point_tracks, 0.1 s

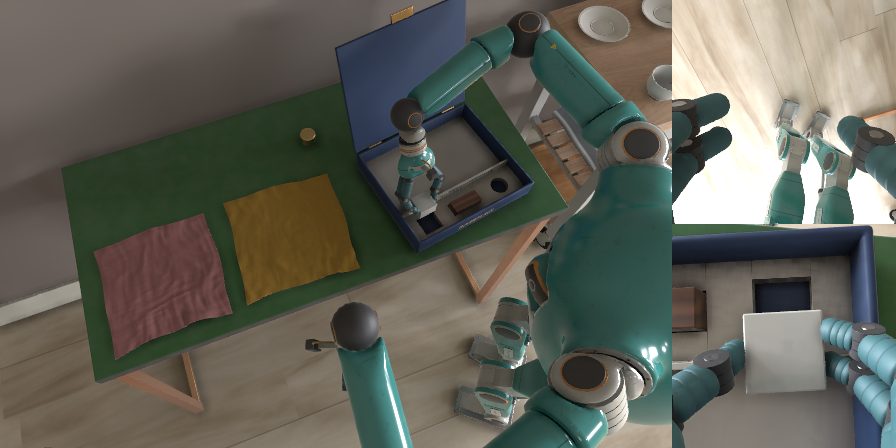R 209 -55 1230, 25 75 61, -87 45 -20, 41, tips 0 -29 145, 12 29 147, -12 29 146. L 35 256 970, 3 44 90, 4 -90 44, 66, tips 0 42 146, 12 -41 147, -12 -41 147. Base. Camera 1151, -2 -44 -90
0: (414.3, 158.9, 1.157)
1: (432.4, 194.7, 1.236)
2: (411.2, 205.8, 1.224)
3: (0.000, -0.029, 0.145)
4: (0.012, 0.029, 0.147)
5: (-0.012, 0.029, 0.146)
10: (353.9, 343.3, 0.862)
11: (354.0, 335.4, 0.989)
12: (352.9, 381.4, 0.951)
13: (0.000, 0.042, 0.146)
14: (0.012, -0.041, 0.147)
15: (-0.012, -0.041, 0.147)
base: (0.000, 0.000, 0.000)

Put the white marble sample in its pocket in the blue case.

0: (416.7, 161.3, 1.154)
1: (432.1, 198.4, 1.232)
2: (416.0, 206.8, 1.223)
3: (0.000, 0.003, 0.131)
4: (0.012, 0.003, 0.138)
5: (-0.012, 0.003, 0.138)
10: (353.9, 343.3, 0.862)
11: (354.0, 335.3, 0.989)
12: (353.0, 381.4, 0.951)
13: (0.000, 0.043, 0.146)
